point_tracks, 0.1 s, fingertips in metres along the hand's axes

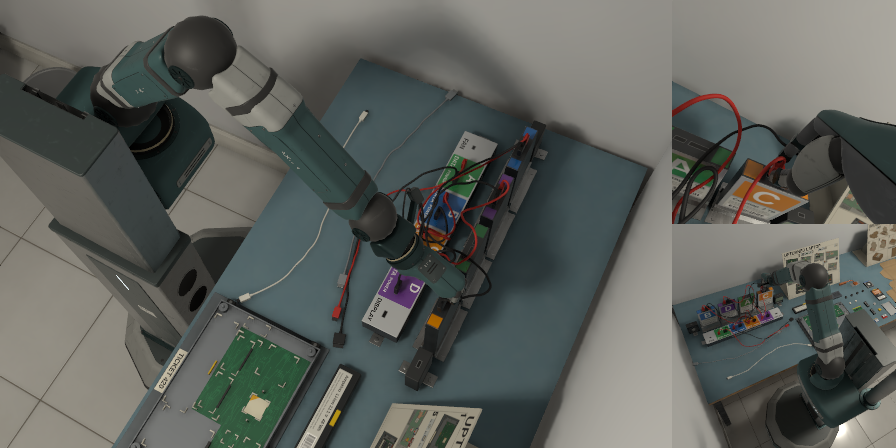R 195 115 1332, 22 37 90, 74 55 -40, 0, tips 13 38 124, 17 55 126, 7 45 62. Base. Camera 1431, -7 -44 -89
0: (440.8, 267.6, 1.224)
1: (442.6, 286.0, 1.336)
2: (451.8, 292.7, 1.328)
3 thumb: (0.013, 0.038, 0.124)
4 index: (0.017, 0.055, 0.126)
5 middle: (0.007, 0.045, 0.062)
base: (0.000, 0.000, 0.000)

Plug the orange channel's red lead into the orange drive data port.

0: (441.2, 267.9, 1.227)
1: (442.9, 286.3, 1.339)
2: (452.0, 292.9, 1.332)
3 thumb: (0.017, 0.051, 0.120)
4 index: (0.019, 0.041, 0.121)
